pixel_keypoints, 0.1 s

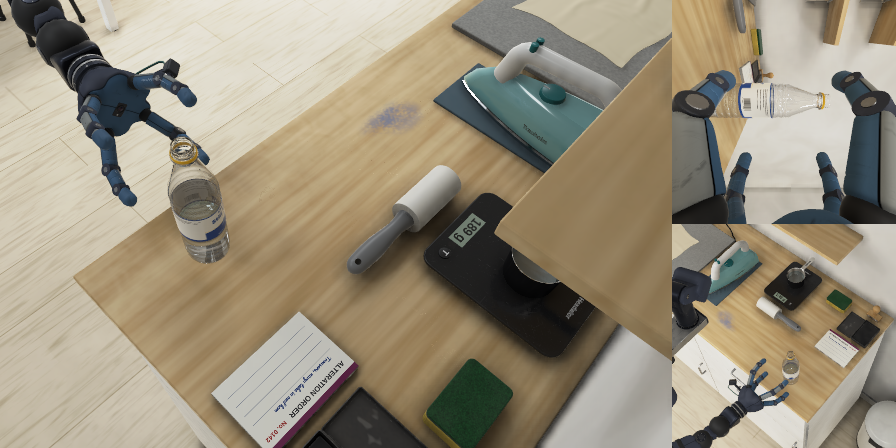R -228 -95 696, 66 65 -39, -49 -2 -87, 140, tips 0 -78 147, 78 0 147, 0 78 147, -78 0 146. Base. Camera 1597, 5 -55 -83

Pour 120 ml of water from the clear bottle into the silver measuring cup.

R273307499363397496268370502t500499500i499500500m500499500r500500500
